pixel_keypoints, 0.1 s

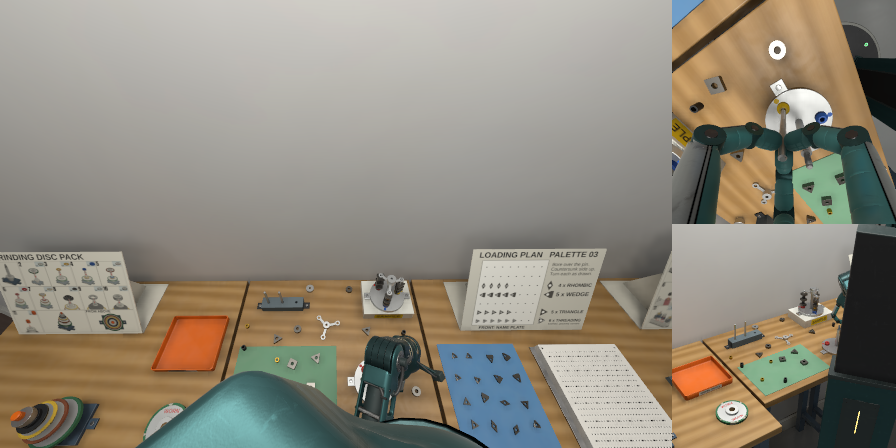R 157 402 690, -1 70 72, -86 36 -35, 3, tips 0 -11 136, 8 5 136, -8 5 136. Base. Head 50 46. Camera 1729, 0 -69 -72

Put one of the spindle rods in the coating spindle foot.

R563693501557711499553716503t500504498i495496495m505496495 B500500500 E500500
